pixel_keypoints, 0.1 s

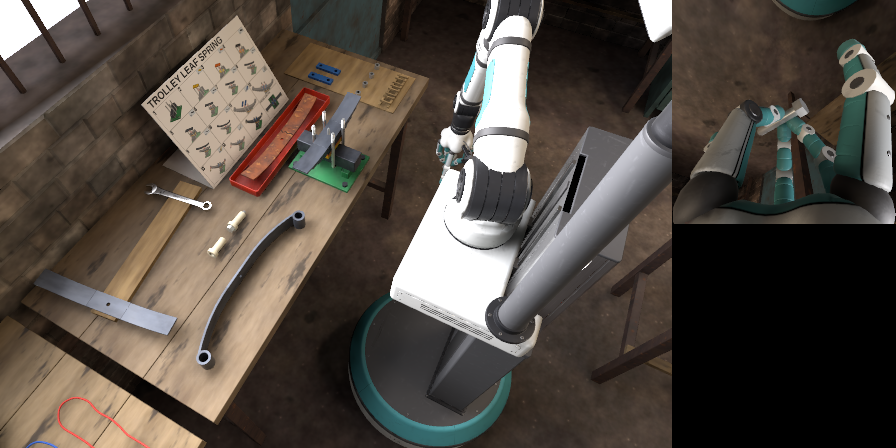R 380 -211 1519, 0 54 84, -77 -54 35, 7, tips 0 -13 146, 89 -29 145, 7 9 147, -6 9 146, -89 -29 145. Base. Camera 1923, 0 -53 -85

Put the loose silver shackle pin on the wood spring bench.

R621361489615400490611397488t500513492i500500500m494489493r506492494l499500500 B500500500
